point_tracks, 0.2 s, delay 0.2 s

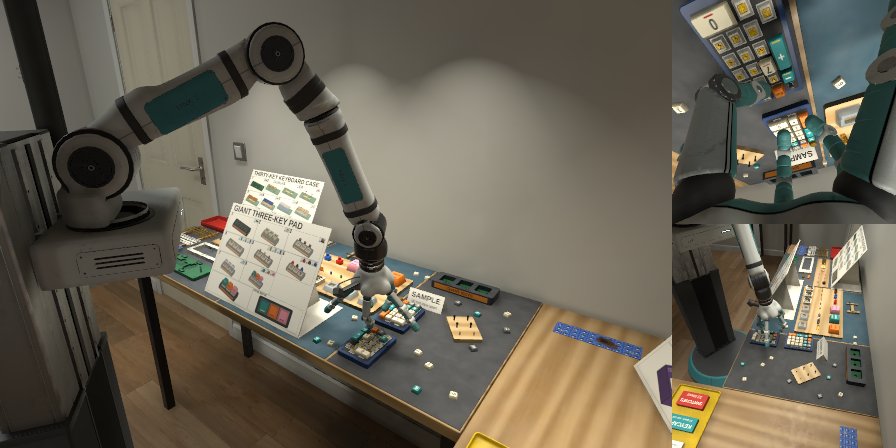R 98 226 1034, 9 86 51, 36 -50 79, 53, tips 0 -36 147, 113 -36 129, 20 28 146, -20 27 146, -112 -36 129. Base. Camera 644, -2 -94 -34
0: (371.3, 274.2, 0.973)
1: (369.1, 321.5, 1.005)
2: (377.3, 302.1, 1.063)
3: (0.000, -0.036, 0.147)
4: (0.113, -0.036, 0.129)
5: (0.020, 0.028, 0.146)
6: (-0.020, 0.027, 0.146)
7: (-0.112, -0.036, 0.129)
base: (0.000, 0.000, 0.000)

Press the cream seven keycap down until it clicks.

0: (370.0, 275.9, 0.976)
1: (368.0, 322.9, 1.008)
2: (376.1, 303.7, 1.065)
3: (0.000, -0.035, 0.147)
6: (-0.020, 0.028, 0.147)
7: (-0.112, -0.036, 0.130)
